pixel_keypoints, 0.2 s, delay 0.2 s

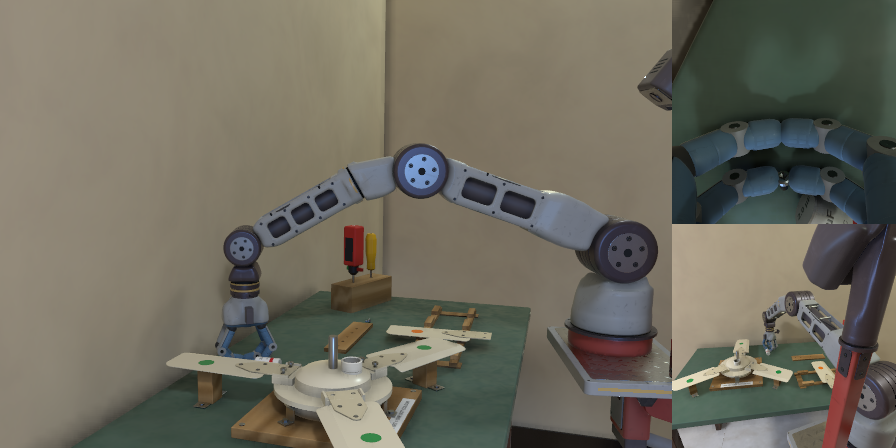R -185 292 1377, -1 99 13, 95 -4 31, 0, tips 18 -7 130, 18 5 130, -18 10 130, -18 -12 130. Base. Camera 1264, 0 -99 -13

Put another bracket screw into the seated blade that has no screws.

R409610498t500502499i500496498m500496498r500504498 B500500500
